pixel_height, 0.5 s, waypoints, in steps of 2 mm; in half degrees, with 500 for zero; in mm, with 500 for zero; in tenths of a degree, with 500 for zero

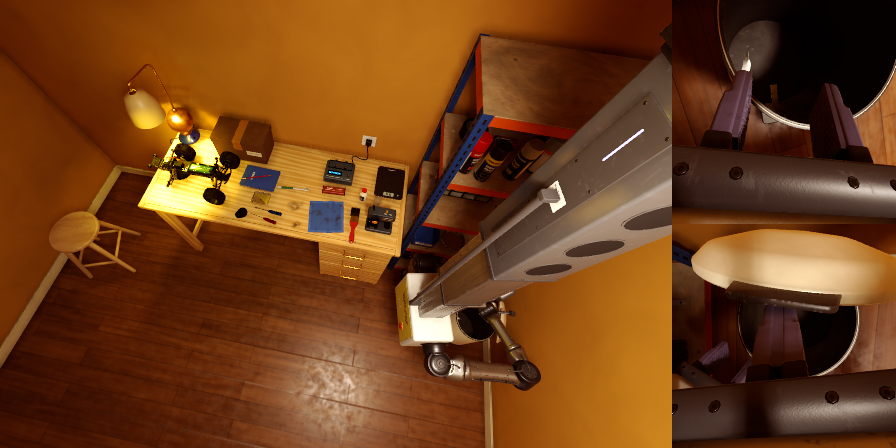R 948 1707 290, 64 76 0, -1 0 -100, 0. L 901 1858 396, 48 75 -45, -53 -17 -83, 47. Base. Camera 2287, 3 90 44, 100 -3 0

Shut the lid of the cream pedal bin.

R478311265500500499501 L473289216509466495500 B501500500
